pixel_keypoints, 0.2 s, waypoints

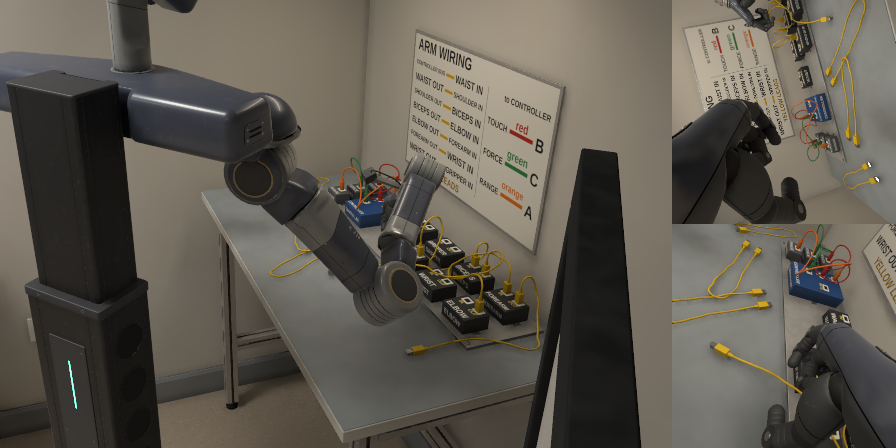R 107 33 1569, -24 88 41, -2 -43 90, 27, tips 16 17 108, 16 76 108, 6 44 74, -10 40 66, -21 39 59. L -352 -183 1708, 37 17 91, -89 -22 40, 24, tips 17 -20 106, 17 -74 107, 6 -44 74, -10 -40 66, -21 -39 60. Base. Camera 1637, 3 -90 -43

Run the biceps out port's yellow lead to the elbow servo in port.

R551464527528536527528523523t500502499i500500500m500500501r500501500l500500500 L325365500346384501363388499t500500500i500500500m500500500r500500500l500500500 B500500500
